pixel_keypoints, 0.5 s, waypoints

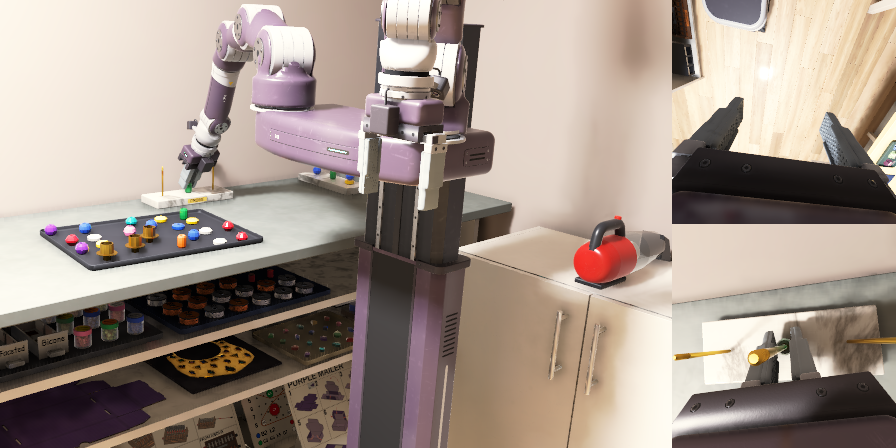R -408 -115 2157, -43 69 58, 69 -16 71, 19. L 80 -42 1023, -5 96 26, 69 23 -69, 94. Base. Camera 534, 5 -96 -26

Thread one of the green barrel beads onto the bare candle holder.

R366388500342439496362434505 L567313500593464500529438500 B500500500
